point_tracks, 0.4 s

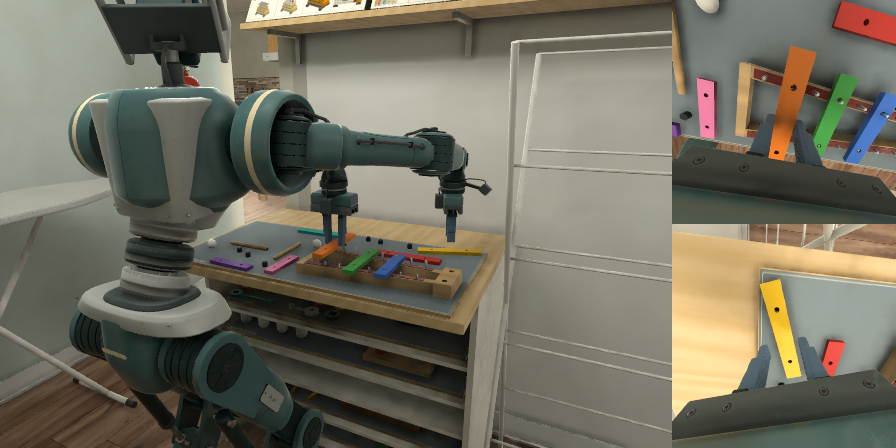R 314 30 1260, 2 96 28, -16 28 -95, 40. L -2 39 1158, 2 96 28, 88 11 -46, 27. Base. Camera 460, -2 -96 -29
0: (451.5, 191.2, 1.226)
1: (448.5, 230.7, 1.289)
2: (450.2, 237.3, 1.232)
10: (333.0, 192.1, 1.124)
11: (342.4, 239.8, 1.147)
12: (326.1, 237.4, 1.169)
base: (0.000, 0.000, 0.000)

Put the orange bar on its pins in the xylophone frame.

0: (451.5, 191.1, 1.226)
1: (448.5, 230.6, 1.289)
2: (450.2, 237.3, 1.232)
10: (332.9, 195.7, 1.124)
11: (340.4, 243.1, 1.150)
12: (327.1, 241.0, 1.167)
